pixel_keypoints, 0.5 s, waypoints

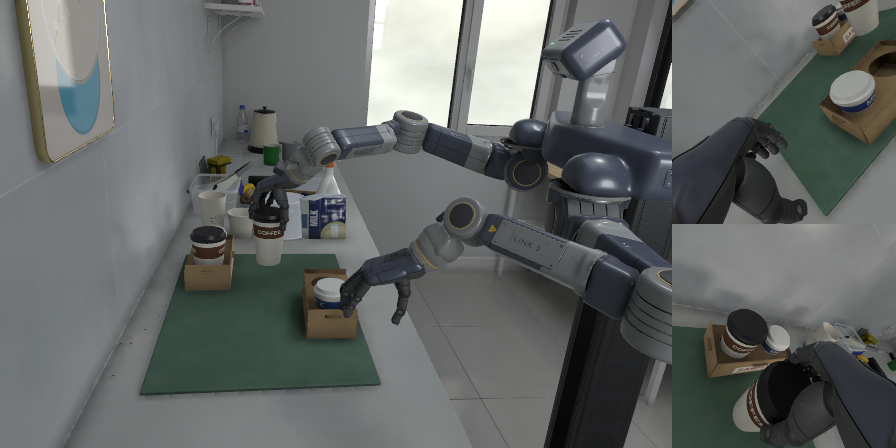R -161 -10 1235, -14 92 38, -82 -32 48, 75, tips 15 5 125, 21 97 126, 4 93 126, -13 90 122, -27 91 108. L 66 155 913, -19 92 35, 97 24 -10, 68, tips 15 -6 124, 21 -89 126, 4 -88 125, -12 -89 122, -27 -90 109. Base. Camera 584, 6 -94 -33

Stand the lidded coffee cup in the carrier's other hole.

R479415444490495462455487423t500514500i500494501m500494500r500499500l500502500 L551538500562638500511618500t500500500i500501500m500500500r500500500l499499500 B500500500
